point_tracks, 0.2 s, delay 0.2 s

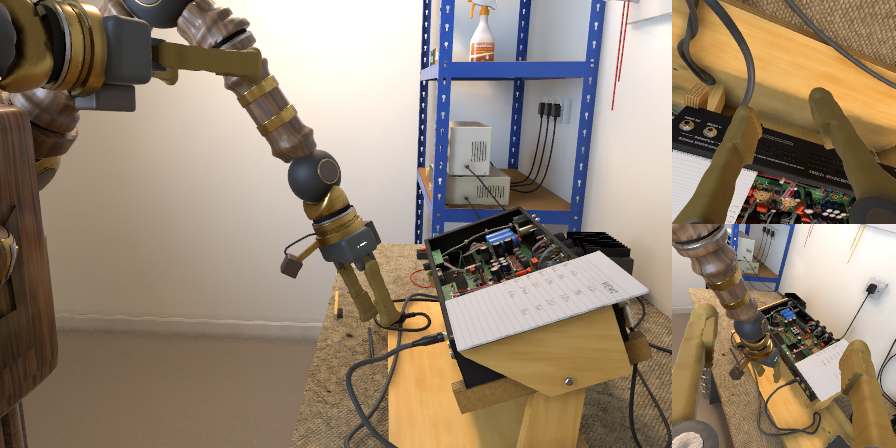R -123 -148 522, 59 -12 80, 81 13 -57, 100. L 58 123 782, 41 90 16, -44 5 90, 42. Camera 478, 0 -97 -24
0: (82.6, 49.3, 0.426)
1: (163.9, 67.5, 0.556)
2: (250.0, 63.9, 0.487)
10: (340.8, 234.0, 0.764)
11: (365.2, 308.0, 0.810)
12: (387.5, 312.1, 0.755)

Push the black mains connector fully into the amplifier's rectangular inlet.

0: (82.7, 49.7, 0.426)
1: (163.9, 67.6, 0.556)
2: (250.0, 64.0, 0.488)
10: (329.1, 227.6, 0.813)
11: (347.5, 301.8, 0.853)
12: (379.3, 296.8, 0.807)
